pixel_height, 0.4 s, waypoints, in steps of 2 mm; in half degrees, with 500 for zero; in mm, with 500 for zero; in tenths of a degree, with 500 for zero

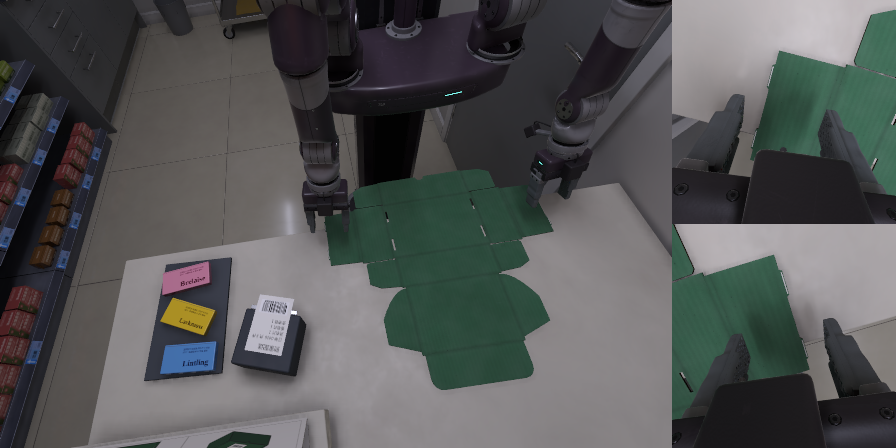R -75 676 385, -2 98 -21, -100 -2 0, 68. L 437 672 434, 9 96 -28, -97 2 -23, 68. Base. Camera 1605, -8 87 50, 100 9 0

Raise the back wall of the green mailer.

R326224466484506501500 L552197470481496495500 B500500500
